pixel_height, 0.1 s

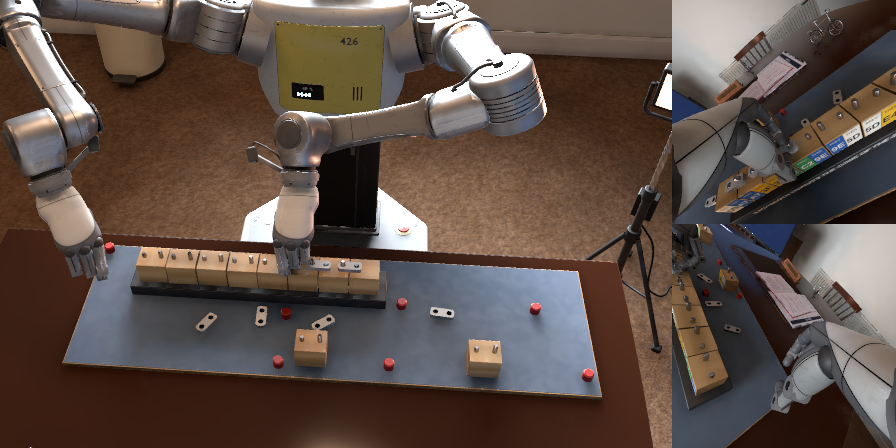R -393 979 833, 0 100 0, 51 0 -86, 14, tips 16 29 122, 18 72 124, 7 47 80, -11 44 71. L -77 1035 888, 0 100 -5, 7 5 100, 5, tips 17 -35 122, 19 -64 123, 7 -49 68, -11 -47 60. Base. Camera 1116, 0 72 69, 100 -1 0

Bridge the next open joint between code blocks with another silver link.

R095265136500500500501t500500500i500500500m500500500r500500499 L288264079500500500497t500499500i500500500m500501501r500500500 B500500500
